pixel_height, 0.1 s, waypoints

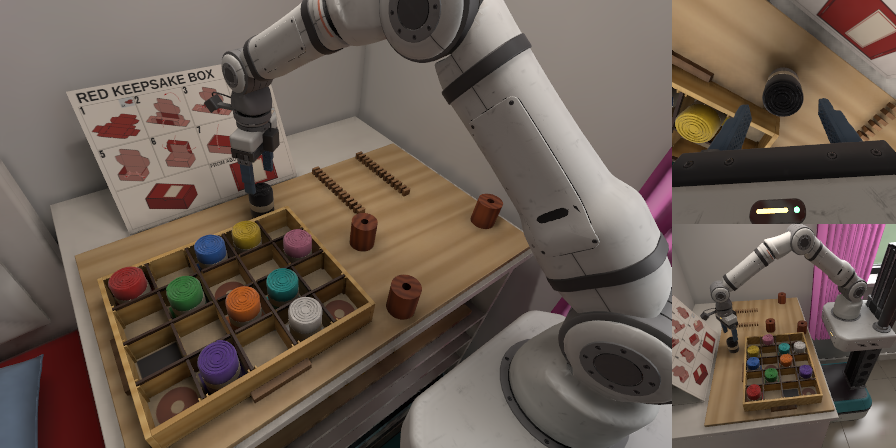R -139 472 646, 0 100 0, 30 0 95, 76. Base. Camera 593, 3 68 73, 100 -5 0

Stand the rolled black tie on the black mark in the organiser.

R260183100500501501500 B499500500
